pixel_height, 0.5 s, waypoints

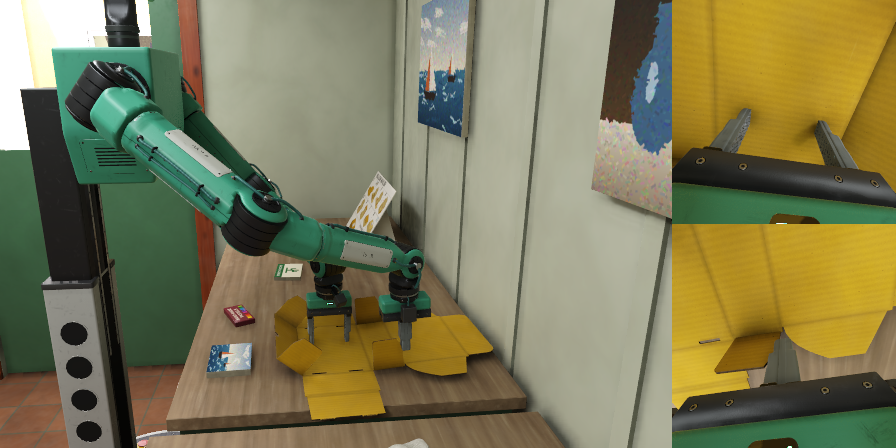R 158 603 1103, 5 100 1, 99 -5 15, 0. L -22 653 1230, 0 100 0, -99 0 -14, 80. Base. Camera 668, 0 27 96, 100 1 0

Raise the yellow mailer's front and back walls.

R376333097505500467500 L328339007500500500501 B500500500
